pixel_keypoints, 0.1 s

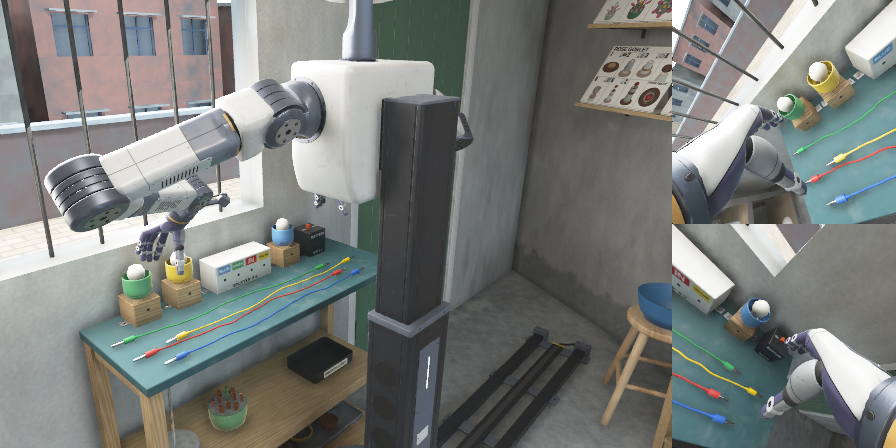R -16 -52 1636, 11 88 45, -74 -23 64, 96, tips 15 -12 123, 21 106 124, 4 106 125, -13 107 122, -28 104 102. L -405 93 1227, -13 97 21, 74 24 -63, 96, tips 15 12 123, 21 -106 124, 4 -106 125, -13 -107 122, -28 -104 102. Base. Camera 711, 1 -94 -34

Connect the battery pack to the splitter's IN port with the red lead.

R490424498508483498480471498t500500500i500500500r500500500 L334484500 B500500500
